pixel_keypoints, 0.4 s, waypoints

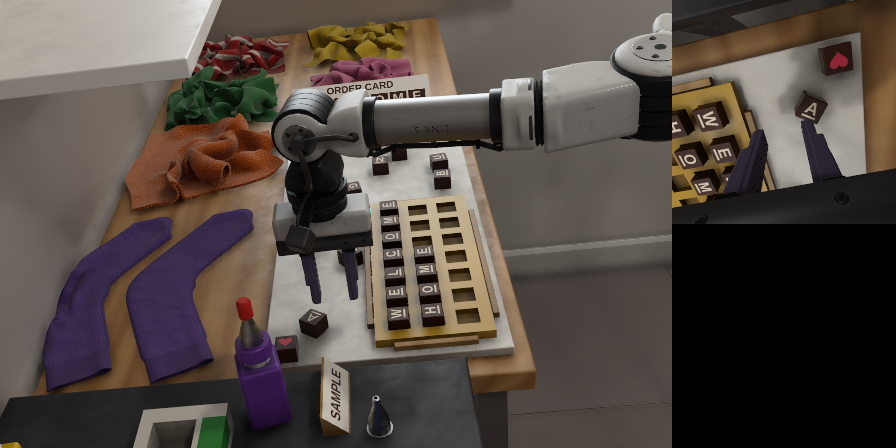R -2 81 1004, 13 83 53, -99 11 7, 34. Camera 671, -12 -83 -54

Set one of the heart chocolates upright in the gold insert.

R429531462469653463424660463
